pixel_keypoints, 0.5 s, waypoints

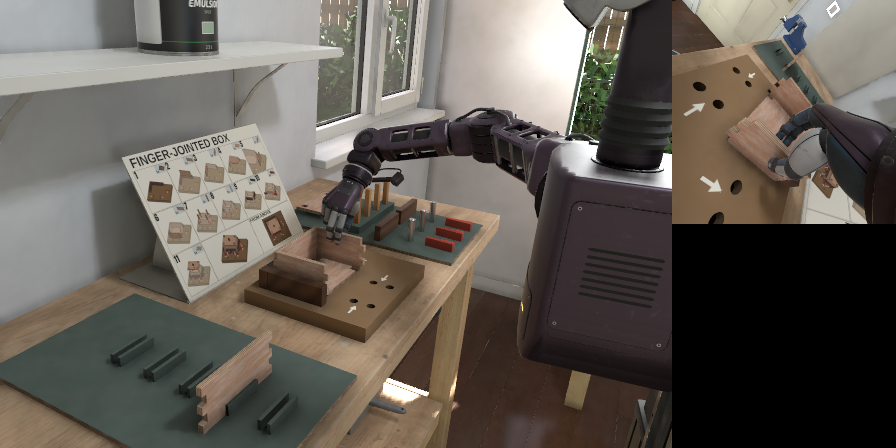R 7 24 1162, -20 90 39, -46 26 -85, 24, tips 13 21 104, 20 58 106, 6 57 105, -9 34 54, -18 34 48. Base. Camera 549, 5 -93 -37

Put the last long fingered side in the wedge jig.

R506400447503481451493489457t500500500i500499499m500500500r500500502l500500501 B500500500
